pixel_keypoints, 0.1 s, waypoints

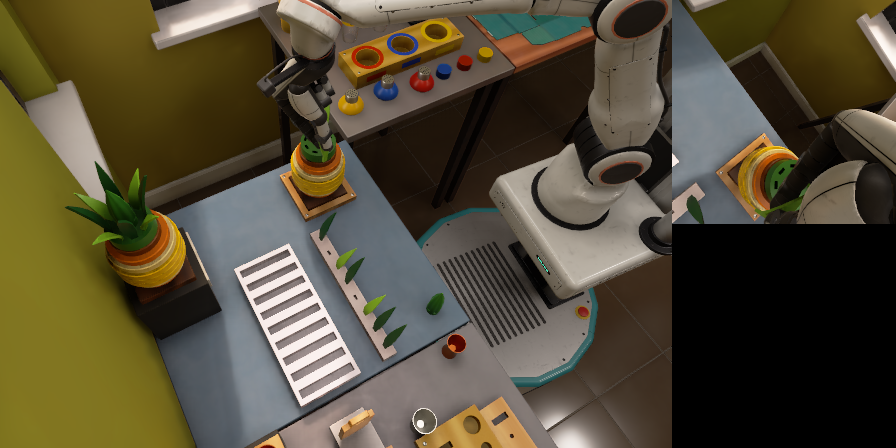R -27 -155 922, 38 66 64, -60 -35 72, 0, tips 21 57 177, 23 77 178, 9 64 89, -15 61 80, -31 60 72. Base. Camera 982, 4 -48 -88

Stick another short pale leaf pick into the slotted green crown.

R447281514480359519473356517t501512496i501489496m500500500r500500500l501499500 B500500500
